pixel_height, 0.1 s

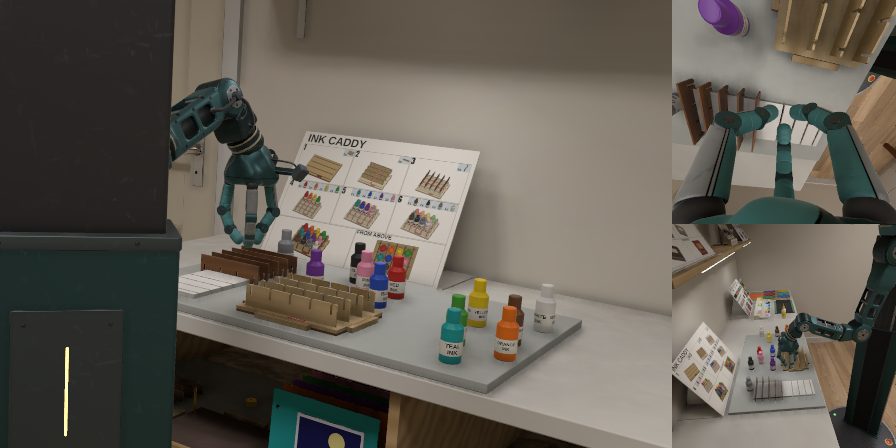R -131 294 1484, 1 100 -2, -77 0 -63, 17, tips 0 -17 152, 15 8 153, -15 8 152. Base. Camera 405, 1 17 98, 100 -7 0

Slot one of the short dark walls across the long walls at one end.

R238231110501482501501i500500500m500500500 B500500500
